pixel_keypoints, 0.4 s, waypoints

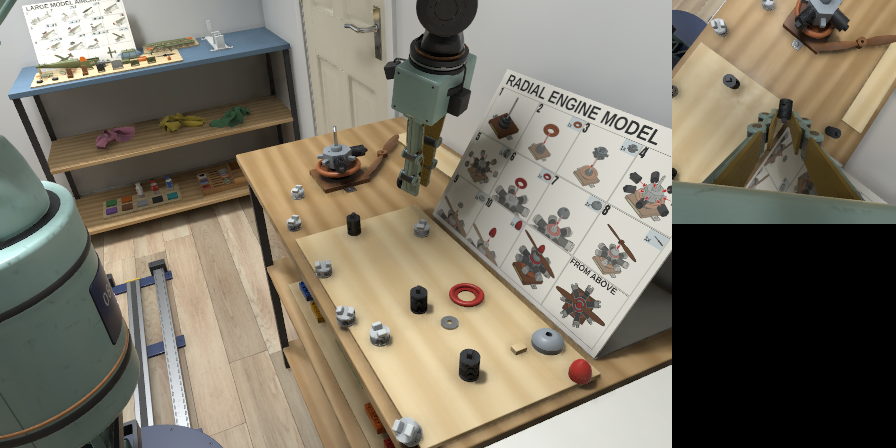R 153 -87 976, -2 70 72, 64 -54 55, 25. Camera 1353, -9 -84 -53

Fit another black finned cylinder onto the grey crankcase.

R578338631548407620556395619
